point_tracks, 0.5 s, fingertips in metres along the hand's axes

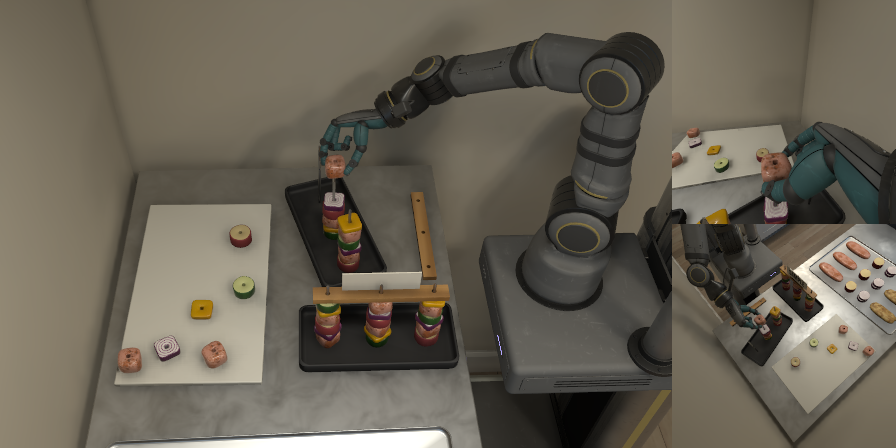R -1 -103 1258, -36 92 16, -86 -39 34, 20, tips 13 16 105, 13 60 105, 5 37 53. Base. Camera 1055, 1 -66 -75
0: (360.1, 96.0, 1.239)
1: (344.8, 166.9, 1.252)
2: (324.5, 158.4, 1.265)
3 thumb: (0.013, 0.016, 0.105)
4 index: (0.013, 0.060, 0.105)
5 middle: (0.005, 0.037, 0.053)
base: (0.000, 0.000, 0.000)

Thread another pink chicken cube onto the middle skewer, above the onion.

0: (358.9, 99.8, 1.247)
1: (339.9, 168.7, 1.261)
2: (327.3, 163.4, 1.270)
3 thumb: (0.013, 0.029, 0.102)
4 index: (0.014, 0.047, 0.102)
